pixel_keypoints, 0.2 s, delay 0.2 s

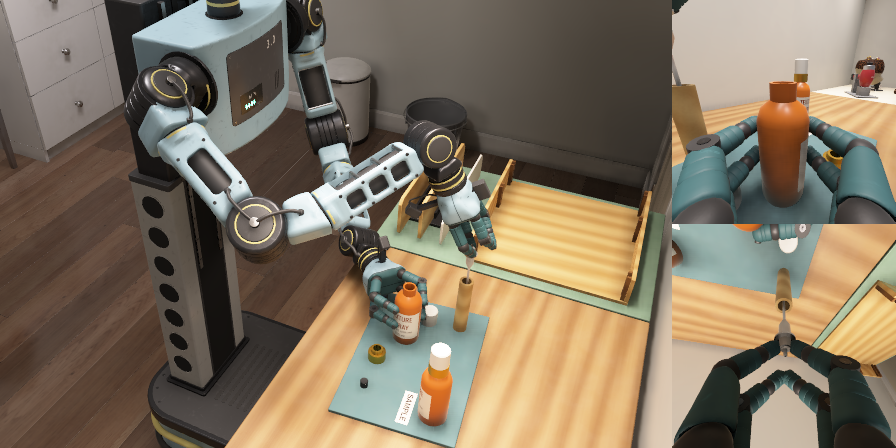R 254 36 1189, 47 75 47, 14 -59 79, 6, tips 19 -10 130, 19 12 131, -19 5 130, -19 -5 130. L 132 162 1256, 37 55 -74, -93 22 -30, 41, tips 19 28 130, 19 -30 131, -19 -30 131, -19 28 131. Base. Camera 953, 0 -80 -60

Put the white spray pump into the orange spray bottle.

R601394452630484455630475452t500520489i500467479m500471479r500529479 L542570500559633502581624498t500477493i500536485m500536485r500466485
